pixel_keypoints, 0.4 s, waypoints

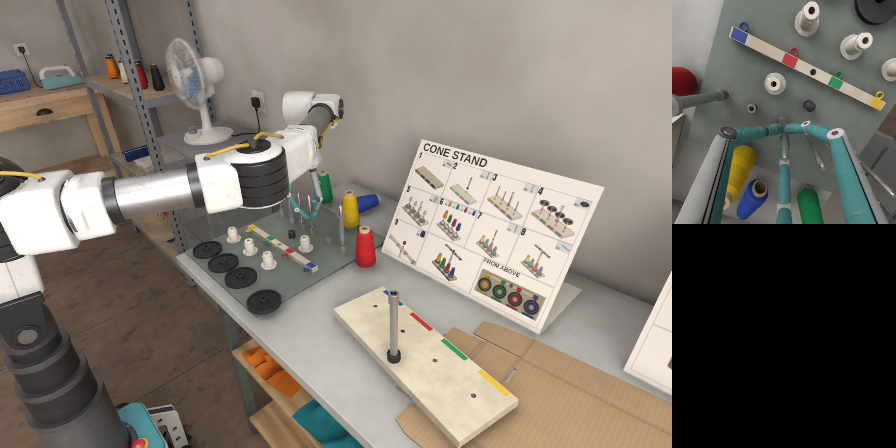R -69 -24 1167, 6 86 50, -58 -38 72, 3, tips 0 -7 199, 6 4 199, -8 5 199. Base. Camera 630, -6 -86 -50

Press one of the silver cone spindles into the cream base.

R472383438477451443475448439t500508497i491494496m511493496 B500500500
